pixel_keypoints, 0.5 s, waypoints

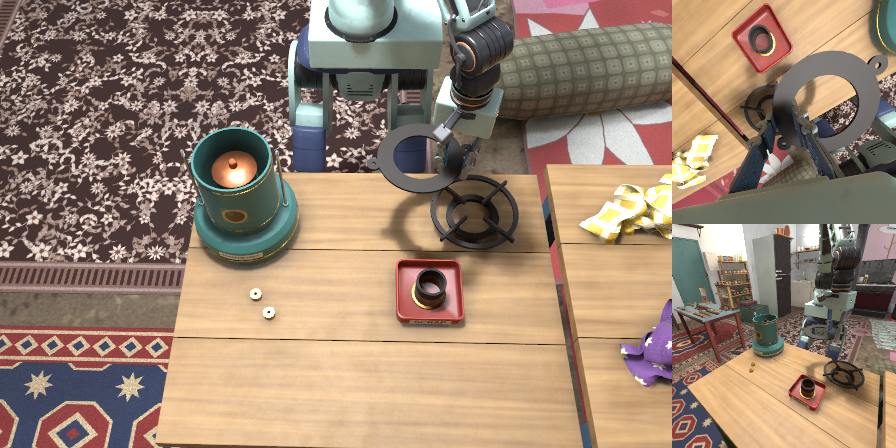R 214 -108 1112, 3 52 86, -94 -28 20, 28. Base. Camera 1134, -3 -52 -86

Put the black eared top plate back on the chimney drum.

R512312440517386449507380445 B500500500
